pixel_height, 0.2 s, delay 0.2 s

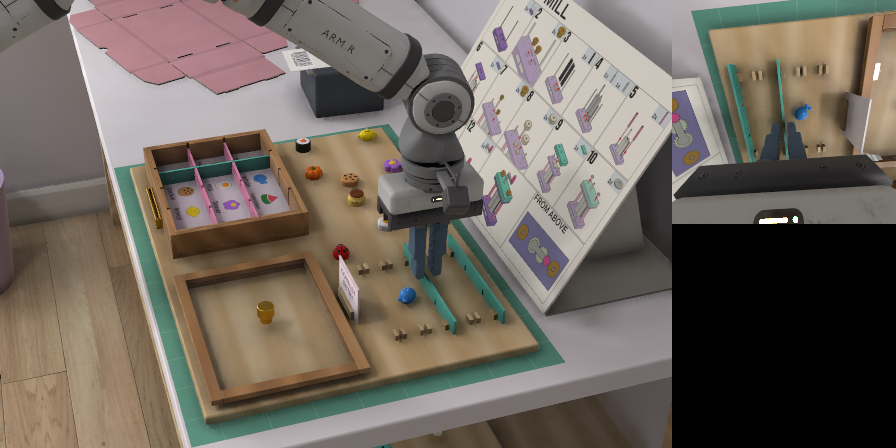R 99 749 1028, -1 100 0, -95 -1 -30, 10. Base. Camera 795, -1 56 83, 100 1 0

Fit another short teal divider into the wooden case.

R425271036 B500500500
